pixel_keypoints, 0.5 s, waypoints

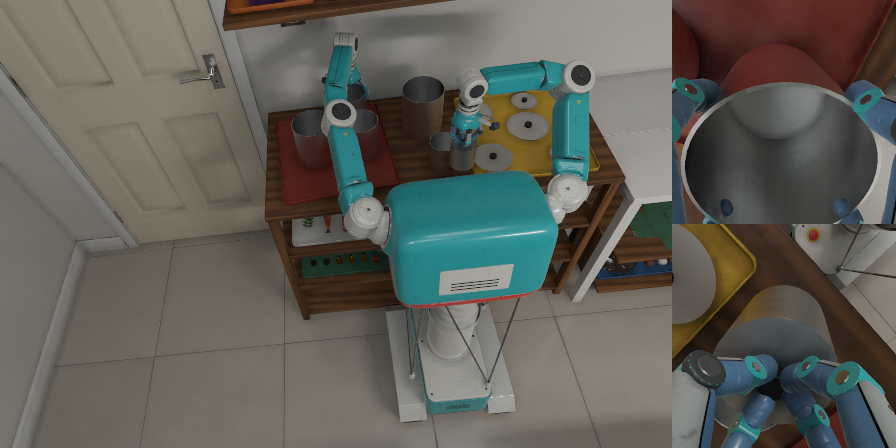R 387 -251 1476, 11 58 80, -99 11 6, 9, tips 0 -15 122, 6 0 120, 0 7 121, -17 0 122. L 51 -462 1736, 10 53 84, -96 -18 22, 98, tips 0 54 124, 55 0 124, 0 -57 124, -56 0 124. Base. Camera 1267, -11 -59 -80

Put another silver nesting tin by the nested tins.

R614293519615339518608340518t500528478i468500468m499465464r540500464 L511265500499302499527308501t500465494i446499484m499558484r556499484 B500500500
